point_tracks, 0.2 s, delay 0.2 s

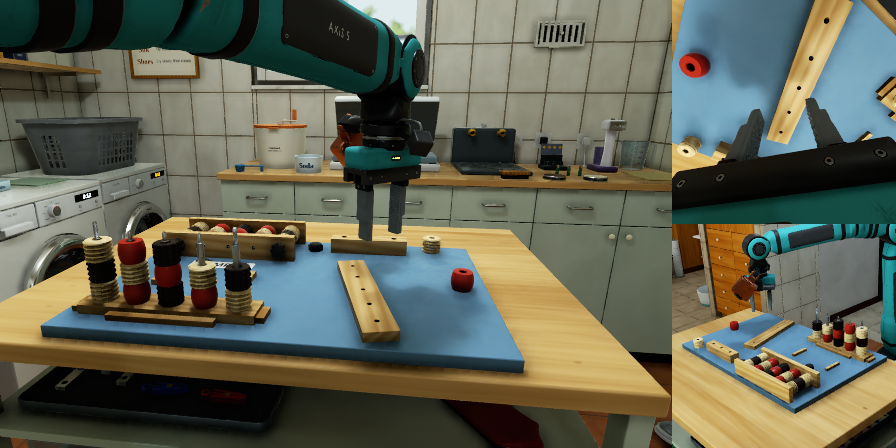R 67 6 632, -2 96 27, -78 16 -60, 50. Camera 1180, 0 -96 -26
0: (383.3, 145.8, 0.600)
1: (396.1, 223.6, 0.653)
2: (362.1, 231.2, 0.611)

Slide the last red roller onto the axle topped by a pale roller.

0: (456.8, 166.9, 0.629)
1: (463.8, 239.6, 0.683)
2: (435.9, 248.2, 0.640)
